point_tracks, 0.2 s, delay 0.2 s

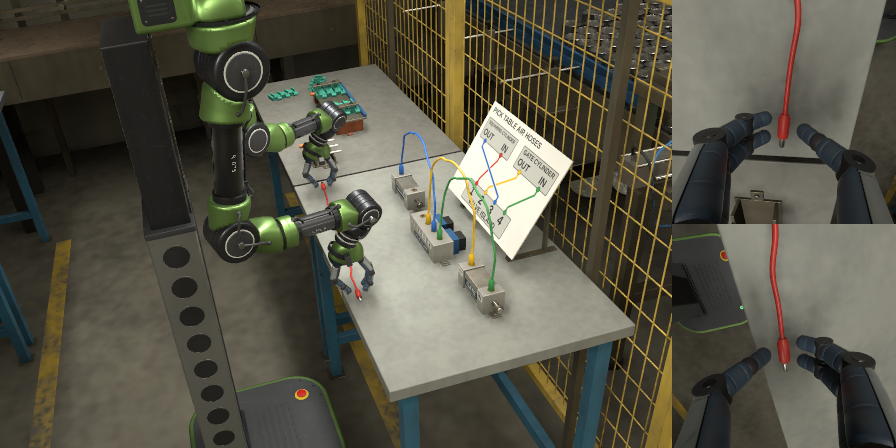R 53 163 1792, 25 80 55, 95 -30 1, 27, tips 0 -23 146, 12 22 146, -12 22 147. L -45 -141 2276, 17 82 55, -97 23 -5, 27, tips 0 23 146, 12 -22 146, -12 -22 146. Base. Camera 2003, -9 -84 -54
0: (344.1, 249.5, 1.726)
1: (346.5, 287.7, 1.792)
2: (363.7, 282.2, 1.793)
3: (0.000, -0.023, 0.146)
4: (0.012, 0.022, 0.146)
5: (-0.012, 0.022, 0.147)
10: (315.0, 148.9, 2.210)
11: (314.6, 182.2, 2.274)
12: (328.4, 179.0, 2.277)
13: (0.000, 0.023, 0.146)
14: (0.012, -0.022, 0.146)
15: (-0.012, -0.022, 0.146)
base: (0.000, 0.000, 0.000)

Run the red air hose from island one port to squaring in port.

0: (347.9, 254.0, 1.736)
1: (348.9, 291.9, 1.801)
2: (362.7, 288.2, 1.803)
3: (0.000, -0.018, 0.146)
4: (0.012, 0.018, 0.146)
5: (-0.012, 0.017, 0.147)
10: (316.5, 153.5, 2.219)
11: (316.7, 186.3, 2.283)
12: (327.8, 183.9, 2.286)
13: (0.000, 0.018, 0.146)
14: (0.012, -0.018, 0.146)
15: (-0.012, -0.018, 0.146)
